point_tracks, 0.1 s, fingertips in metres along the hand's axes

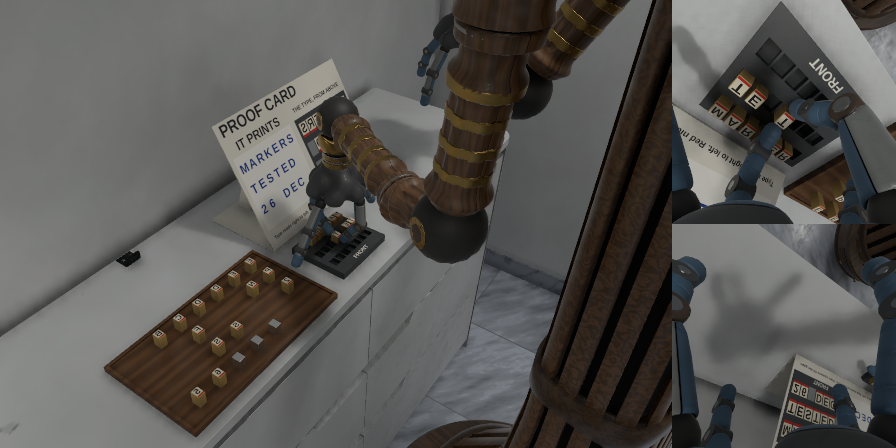R 291 -339 1566, -1 78 62, -74 41 -53, 195, tips 0 -110 179, 109 0 179, 0 109 179, -109 0 179. L 0 17 1409, -1 78 62, 81 37 -46, 20, tips 0 22 179, 137 0 164, 0 -18 178, -138 0 164. Camera 1826, 1 -78 -62
0: (460.6, 36.7, 1.492)
1: (481.8, 71.5, 1.623)
2: (424.9, 97.8, 1.509)
3 thumb: (0.000, -0.110, 0.179)
4 index: (0.109, 0.000, 0.179)
5 middle: (0.000, 0.109, 0.179)
6 ring: (-0.109, 0.000, 0.179)
10: (335.8, 185.8, 1.334)
11: (342.7, 234.1, 1.400)
12: (327.8, 227.2, 1.418)
13 thumb: (0.000, 0.022, 0.179)
14 index: (0.137, 0.000, 0.164)
15 middle: (0.000, -0.018, 0.178)
16 ring: (-0.138, 0.000, 0.164)

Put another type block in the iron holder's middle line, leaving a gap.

0: (460.6, 36.8, 1.492)
1: (481.8, 71.4, 1.623)
2: (424.9, 97.9, 1.509)
10: (335.5, 185.5, 1.334)
11: (344.0, 234.6, 1.397)
12: (326.1, 226.3, 1.419)
13 thumb: (0.000, 0.023, 0.179)
15 middle: (0.000, -0.024, 0.179)
16 ring: (-0.138, 0.000, 0.165)
